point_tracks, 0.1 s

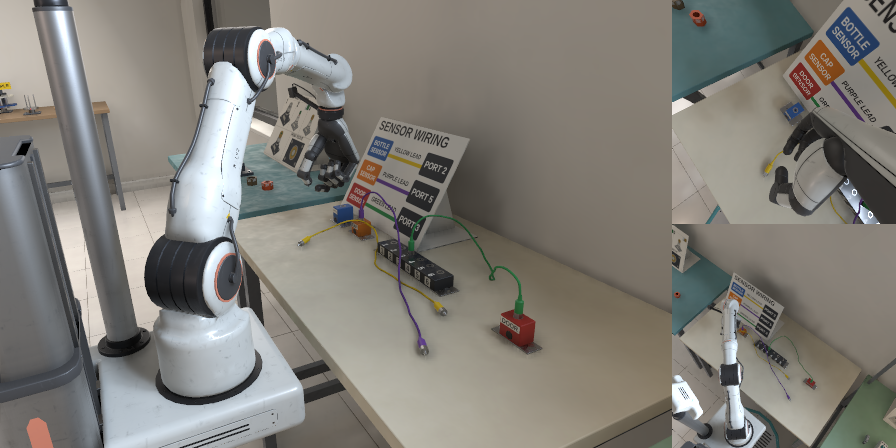R -62 -89 1353, -41 91 -2, 55 27 79, 12, tips 24 43 155, 25 91 156, 9 62 105, -14 57 94, -30 55 85. Base. Camera 529, -4 -93 -35
0: (330.4, 146.7, 1.355)
1: (307.5, 186.7, 1.340)
2: (314.7, 190.7, 1.365)
3: (0.024, 0.043, 0.155)
4: (0.025, 0.091, 0.156)
5: (0.009, 0.062, 0.105)
6: (-0.014, 0.057, 0.094)
7: (-0.030, 0.055, 0.085)
base: (0.000, 0.000, 0.000)

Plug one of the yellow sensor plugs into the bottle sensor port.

0: (329.1, 147.8, 1.358)
1: (308.4, 188.6, 1.340)
2: (314.3, 191.9, 1.369)
3: (0.024, 0.042, 0.155)
4: (0.024, 0.091, 0.157)
5: (0.009, 0.062, 0.106)
6: (-0.014, 0.058, 0.093)
7: (-0.030, 0.055, 0.084)
